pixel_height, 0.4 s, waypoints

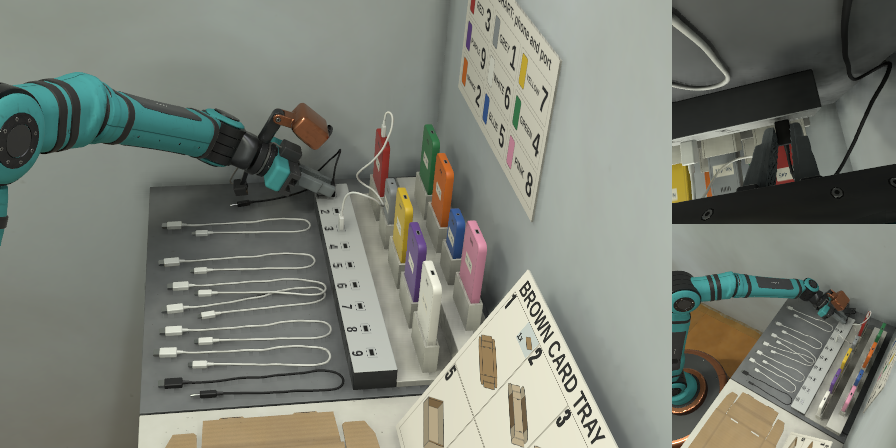R 14 921 1487, 87 48 12, -13 0 99, 15. Base. Camera 976, 2 56 83, 100 -3 0

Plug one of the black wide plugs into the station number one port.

R326186055499500501514 B500500500
